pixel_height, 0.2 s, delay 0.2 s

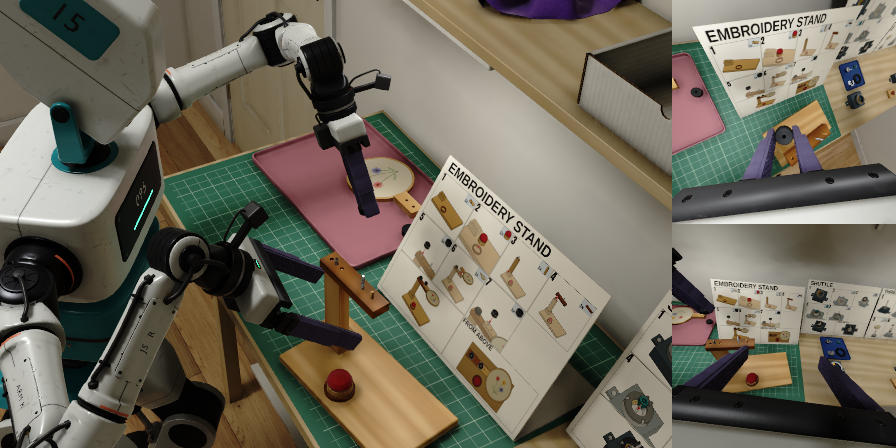R -10 930 900, 71 64 29, 37 0 -93, 128. L 49 993 1197, 29 91 -28, 24 -35 -90, 31. Base. Camera 1275, 0 65 76, 100 0 0

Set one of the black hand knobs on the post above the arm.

R330305345500500500500 L330231255522473533491 B500500500
